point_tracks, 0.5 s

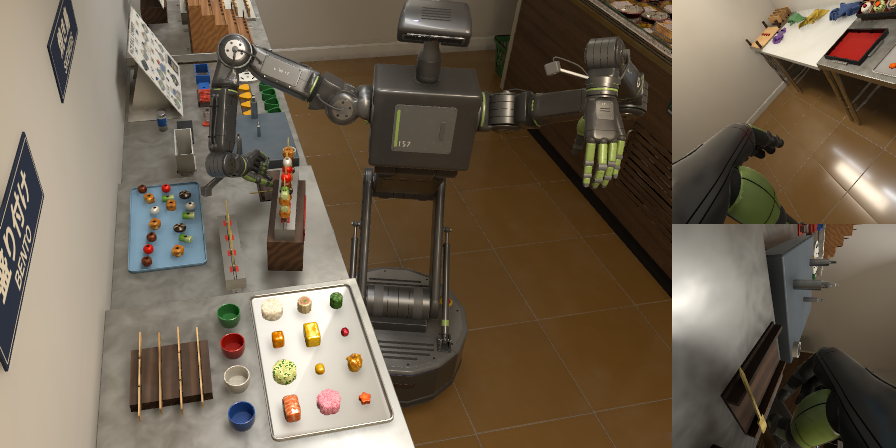R -195 -127 1901, 72 42 55, -22 -61 76, 6, tips 15 32 124, 15 62 125, 6 44 74, -10 40 66, -21 39 59. L 507 -121 1339, -3 78 63, 6 -63 78, 96, tips 15 12 123, 21 -106 124, 4 -106 125, -13 -107 122, -28 -104 102. Base. Camera 1161, 3 -78 -63
0: (235.2, 159.8, 1.835)
1: (268.9, 182.0, 1.891)
2: (267.6, 176.9, 1.911)
3: (0.015, 0.032, 0.124)
4: (0.015, 0.062, 0.125)
5: (0.006, 0.044, 0.074)
6: (-0.010, 0.040, 0.066)
7: (-0.021, 0.039, 0.059)
10: (598.7, 112.4, 1.263)
11: (575.4, 148.8, 1.384)
12: (588.7, 180.3, 1.294)
13: (0.015, 0.012, 0.123)
14: (0.021, -0.106, 0.124)
15: (0.004, -0.106, 0.125)
16: (-0.013, -0.107, 0.122)
17: (-0.028, -0.104, 0.102)
base: (0.000, 0.000, 0.000)

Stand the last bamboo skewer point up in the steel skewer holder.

0: (235.4, 160.2, 1.835)
1: (269.1, 182.4, 1.892)
2: (267.8, 177.2, 1.912)
3: (0.015, 0.031, 0.124)
4: (0.016, 0.063, 0.126)
5: (0.006, 0.044, 0.073)
7: (-0.021, 0.039, 0.060)
10: (598.9, 112.3, 1.264)
11: (575.6, 148.7, 1.384)
12: (588.9, 180.2, 1.294)
